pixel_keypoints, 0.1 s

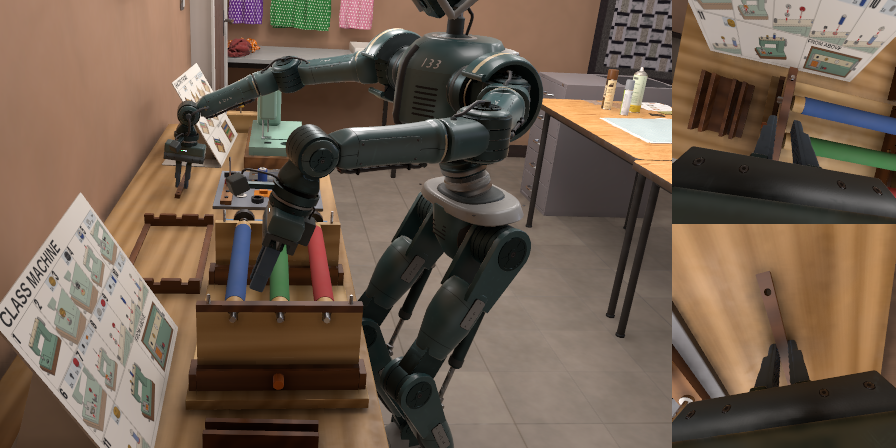R -445 -117 1956, -17 92 36, -98 -13 -13, 13. L -114 80 1000, -39 87 31, -9 -37 93, 21. Base. Camera 651, 5 -93 -37

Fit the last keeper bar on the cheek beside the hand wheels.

R351364493351424492344423493 L452473500
